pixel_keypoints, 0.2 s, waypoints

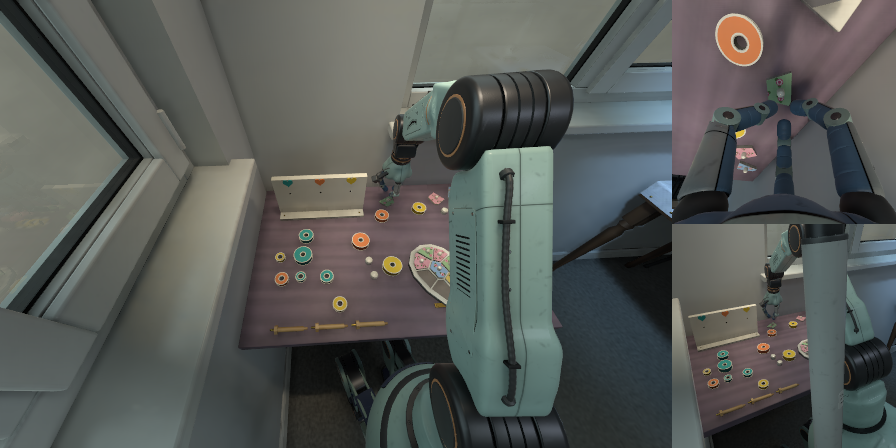R 197 -123 803, 2 49 87, -6 -87 49, 18, tips 0 -17 146, 15 8 147, -14 9 146. Base. Camera 632, 0 -61 -79

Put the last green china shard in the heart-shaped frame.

R559420522553462516550446523t500501500i500500500m500500501
